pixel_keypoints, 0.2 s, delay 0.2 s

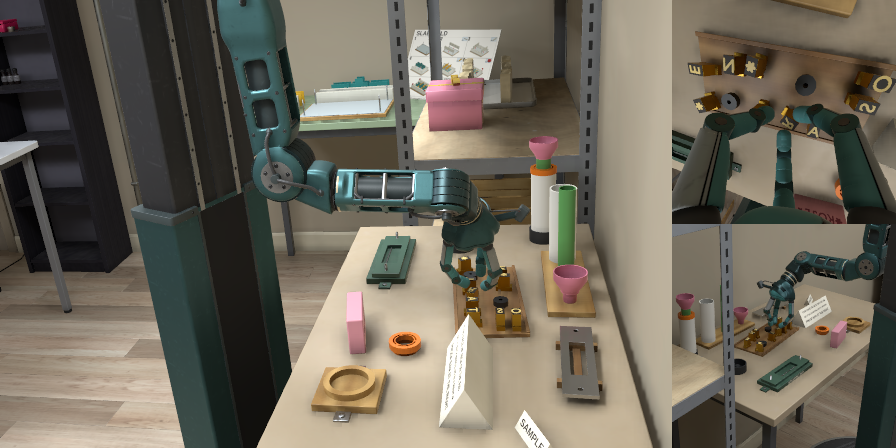R 254 97 1287, 21 81 55, -44 58 -69, 25, tips 0 -21 152, 18 10 152, -18 10 152. Base. Camera 647, -10 -93 -36

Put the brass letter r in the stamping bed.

R628501503640568504632594502t500500500i500500500m500500500 B500500500
